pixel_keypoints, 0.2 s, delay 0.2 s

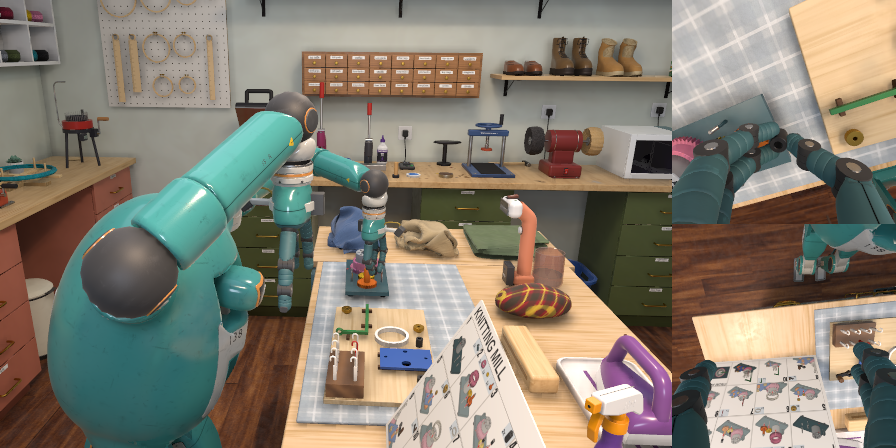R -62 81 804, 0 95 31, 9 -31 95, 126, tips 0 -75 146, 12 74 147, -12 74 147. L 99 118 1442, 2 94 35, -46 32 -83, 4, tips 0 9 145, 12 -12 146, -12 -11 147. Base. Camera 1540, 1 -95 -30

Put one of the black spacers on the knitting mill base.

R456463500 L545490549544551552545548548t500490495i500507497m500508497 B500500500
